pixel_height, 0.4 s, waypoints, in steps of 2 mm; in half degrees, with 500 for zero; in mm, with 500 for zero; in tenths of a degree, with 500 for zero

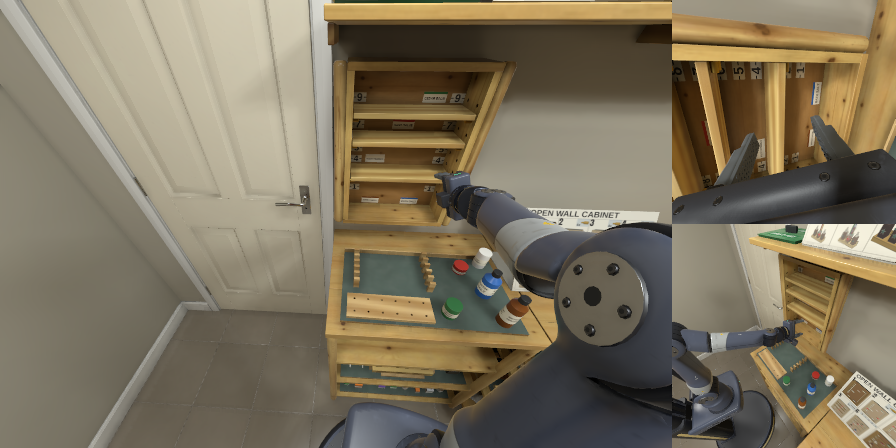R 304 343 558, 2 36 93, 29 89 -35, 67. Base. Camera 1563, 0 65 76, 100 0 0

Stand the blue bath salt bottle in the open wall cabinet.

R459223565474520463500 B500500500
